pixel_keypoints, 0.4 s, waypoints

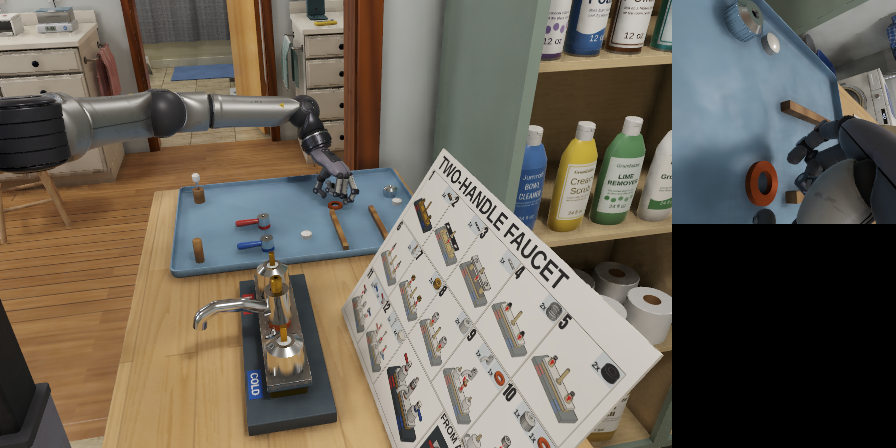R -5 -47 1159, -12 94 32, 82 28 -50, 28, tips 13 12 91, 13 67 91, 5 37 63, -8 34 56. Base. Camera 1438, -1 -86 -50

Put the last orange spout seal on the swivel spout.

R504393506487470507507479505t500500500i500500500m500500500r500500500 B500500500
